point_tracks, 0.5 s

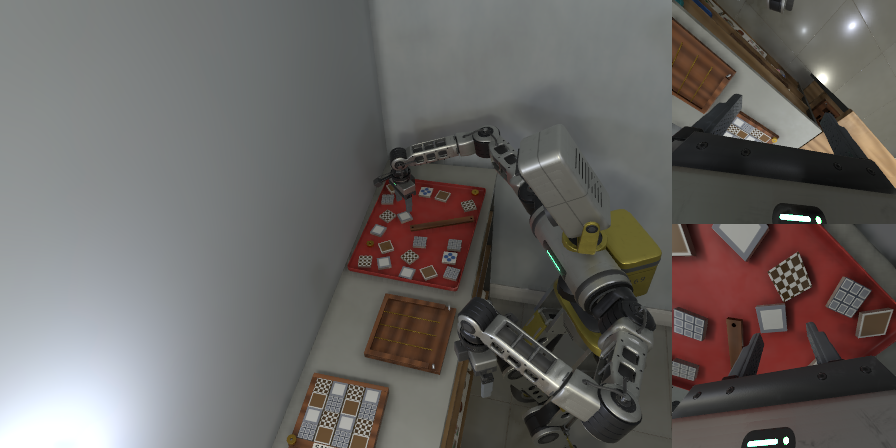R 246 -75 2007, 17 69 71, -43 -60 68, 60. L 318 329 1260, 16 69 71, 19 68 -71, 110. Base. Camera 1466, -16 -69 -71
0: (400.2, 177.6, 1.922)
1: (408.8, 208.7, 1.980)
2: (397.4, 196.0, 2.035)
10: (475.7, 339.2, 1.175)
11: (485.9, 393.5, 1.214)
12: (464.8, 343.9, 1.306)
base: (0.000, 0.000, 0.000)

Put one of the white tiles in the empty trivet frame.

0: (401.0, 190.0, 1.937)
1: (408.0, 221.0, 1.995)
2: (399.5, 207.0, 2.051)
10: (475.7, 339.2, 1.175)
11: (485.8, 393.5, 1.214)
12: (464.7, 343.9, 1.306)
